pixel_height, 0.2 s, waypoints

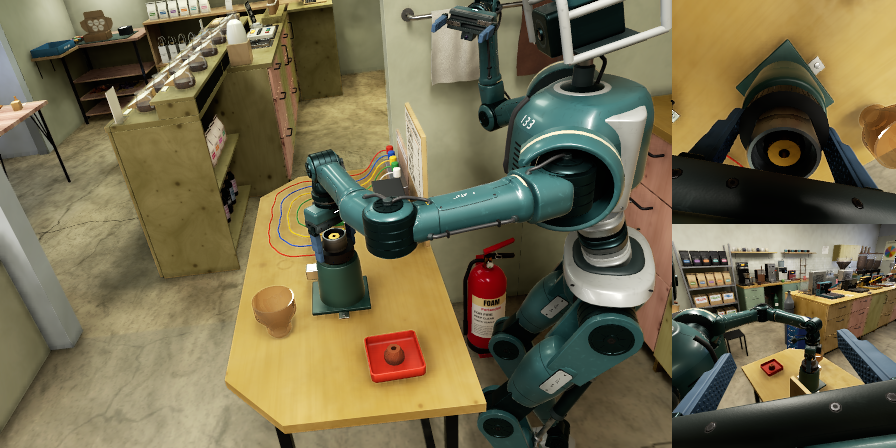R 267 277 1321, -53 7 -85, -84 -21 50, 110. L -81 655 999, 0 100 0, -78 0 -63, 83. Base. Camera 798, -6 51 86, 99 12 0

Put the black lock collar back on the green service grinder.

R457031521 L335247142500500500515 B500500500
